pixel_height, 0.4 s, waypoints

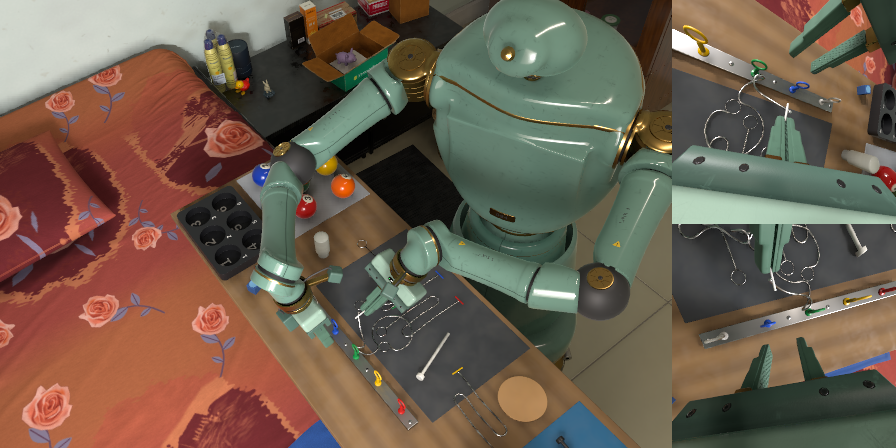R -105 1136 640, 28 96 -4, 54 -20 -82, 35. L -10 1135 694, -56 82 -10, -60 -31 74, 1. Base. Camera 1191, -5 78 62, 100 7 0

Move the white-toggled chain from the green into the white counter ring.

R305312055500500500500 L347286054500500500499 B500500500
